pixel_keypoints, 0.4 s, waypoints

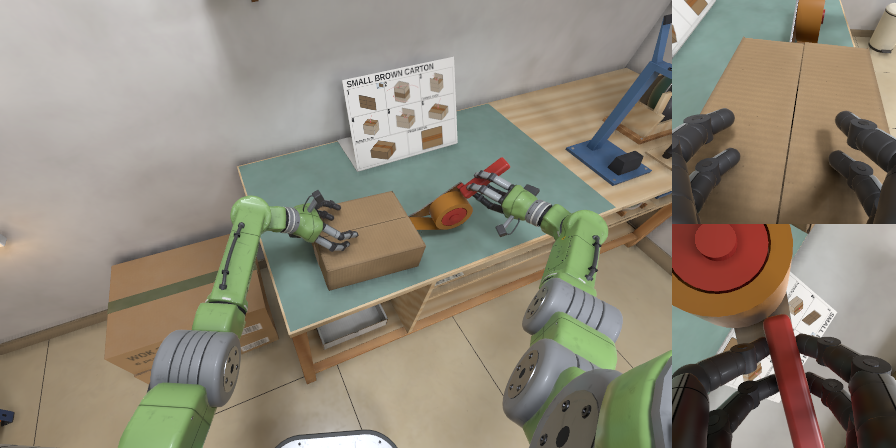R 374 -101 865, -59 -46 66, -53 -39 -75, 15, tips 16 -16 145, 18 15 146, -18 21 147, -18 -10 144. L 12 3 842, 75 7 66, 42 71 -56, 80, tips 19 49 147, 18 -48 147, -18 -46 146, -18 48 146. Base. Head -4 52. Camera 1517, 0 -62 -79

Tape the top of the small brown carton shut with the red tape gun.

R679470502637444494635439507t502535480i500457468m500450466r500537475 L467500511511526512497487507t500501500i500500500m500494500r500504500 B500500500
